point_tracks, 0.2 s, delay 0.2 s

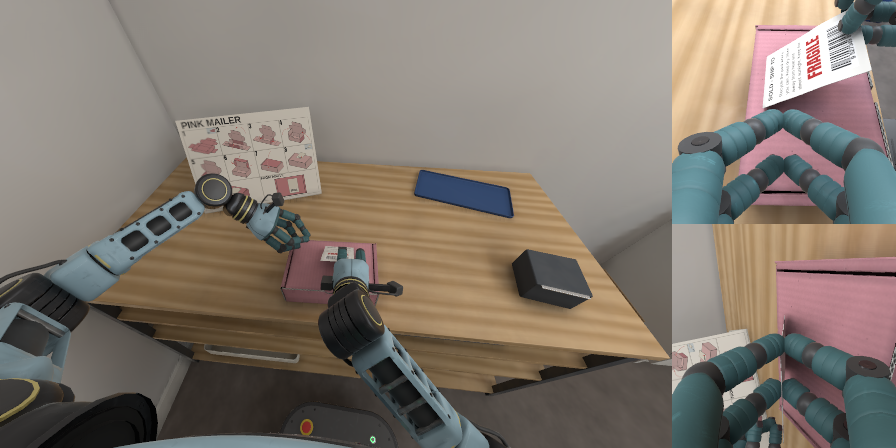R 32 87 531, 5 -21 98, -4 98 21, 0, tips 19 -6 130, 19 7 130, -19 5 130, -19 -8 130. L -89 39 587, 75 47 47, -6 75 -66, 0, tips 19 6 130, 19 -7 131, -19 -7 130, -19 7 130. Base. Head 8 48. Camera 1395, 0 -67 -74
0: (349.7, 286.6, 0.414)
1: (349.6, 257.2, 0.529)
2: (349.1, 265.5, 0.533)
3: (0.019, -0.006, 0.130)
4: (0.019, 0.007, 0.130)
5: (-0.019, 0.005, 0.130)
6: (-0.019, -0.008, 0.130)
10: (256.0, 215.1, 0.531)
11: (298.8, 241.8, 0.581)
12: (300.0, 235.4, 0.594)
13: (0.019, 0.006, 0.130)
14: (0.019, -0.007, 0.131)
15: (-0.019, -0.007, 0.130)
16: (-0.019, 0.007, 0.130)
base: (0.000, 0.000, 0.000)
head: (0.139, 0.837)

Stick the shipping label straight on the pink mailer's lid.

0: (348.2, 304.5, 0.432)
1: (348.4, 271.6, 0.547)
2: (348.0, 279.5, 0.551)
3: (0.019, -0.005, 0.129)
4: (0.019, 0.004, 0.129)
5: (-0.019, 0.002, 0.128)
6: (-0.019, -0.004, 0.129)
10: (256.1, 215.0, 0.531)
11: (298.8, 241.7, 0.581)
12: (300.1, 235.4, 0.594)
13: (0.019, 0.004, 0.129)
14: (0.019, -0.005, 0.129)
15: (-0.019, -0.003, 0.128)
16: (-0.019, 0.003, 0.129)
